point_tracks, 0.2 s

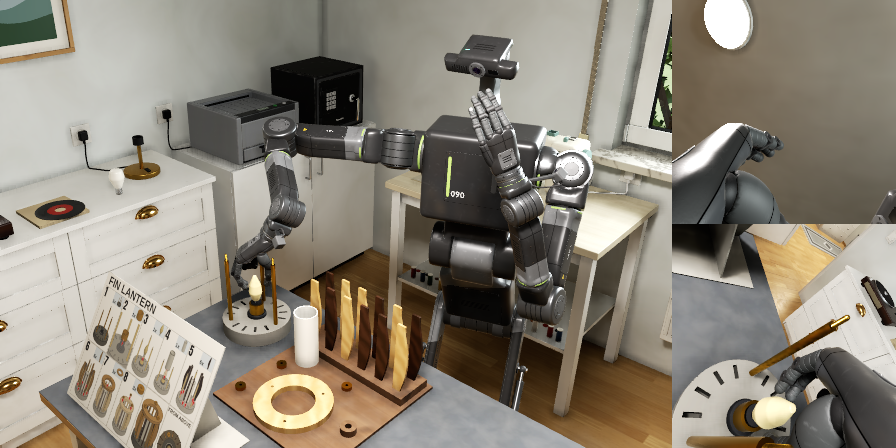R -208 151 1755, 8 86 51, -100 7 2, 40, tips 15 19 124, 24 74 125, 6 74 125, -10 40 66, -22 39 60. L 328 -245 1477, -34 -81 47, 22 42 88, 96, tips 15 12 123, 21 -106 124, 4 -106 125, -13 -107 122, -28 -104 102. Base. Camera 1885, 0 -90 -44
0: (247.8, 242.2, 1.695)
1: (265.9, 280.7, 1.755)
2: (242.7, 282.4, 1.756)
3: (0.015, 0.019, 0.124)
4: (0.024, 0.074, 0.125)
5: (0.006, 0.074, 0.125)
6: (-0.010, 0.040, 0.066)
7: (-0.022, 0.039, 0.060)
10: (512.1, 152.5, 1.420)
11: (486.9, 124.7, 1.528)
12: (485.8, 94.5, 1.425)
13: (0.015, 0.012, 0.123)
14: (0.021, -0.106, 0.124)
15: (0.004, -0.106, 0.125)
16: (-0.013, -0.107, 0.122)
17: (-0.028, -0.104, 0.102)
base: (0.000, 0.000, 0.000)

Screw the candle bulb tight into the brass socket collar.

0: (248.9, 242.2, 1.694)
1: (266.1, 279.5, 1.760)
2: (242.9, 283.6, 1.751)
7: (-0.021, 0.039, 0.060)
10: (512.1, 152.5, 1.421)
11: (486.9, 124.6, 1.528)
12: (485.8, 94.5, 1.426)
